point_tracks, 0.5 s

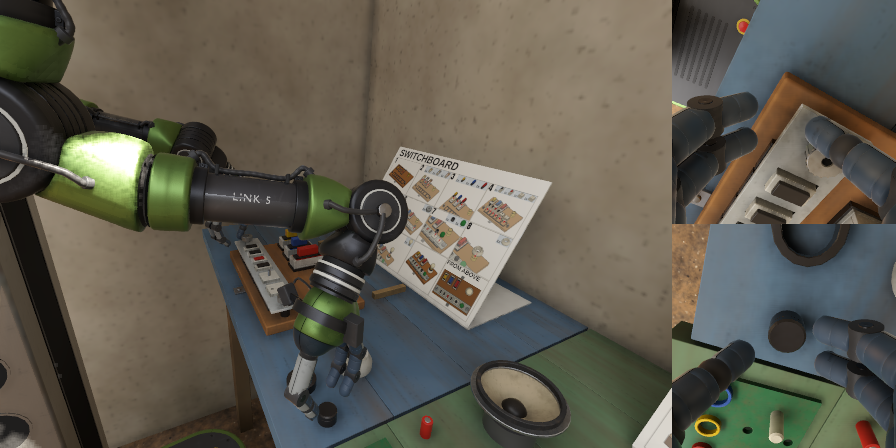R -13 215 439, -3 93 36, 63 -26 73, 34, tips 0 -26 146, 12 25 146, -12 25 146. L -252 30 842, -3 93 36, 62 -26 74, 27, tips 0 21 145, 12 -23 146, -12 -23 146. Base. Camera 1226, 3 -93 -36
0: (326.8, 313.4, 0.396)
1: (310.5, 406.3, 0.420)
2: (338.1, 379.8, 0.459)
3: (0.000, -0.026, 0.146)
4: (0.012, 0.025, 0.146)
5: (-0.012, 0.025, 0.146)
10: (227.5, 187.5, 0.799)
11: (239.5, 232.5, 0.859)
12: (223.2, 238.1, 0.825)
13: (0.000, 0.021, 0.145)
14: (0.012, -0.023, 0.146)
15: (-0.012, -0.023, 0.146)
base: (0.000, 0.000, 0.000)

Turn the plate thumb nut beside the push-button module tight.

0: (327.9, 313.8, 0.396)
1: (311.5, 406.6, 0.420)
2: (338.9, 380.1, 0.459)
3: (0.000, -0.025, 0.146)
10: (243.6, 186.5, 0.811)
11: (255.0, 230.6, 0.873)
12: (238.3, 236.6, 0.836)
13: (0.000, 0.025, 0.146)
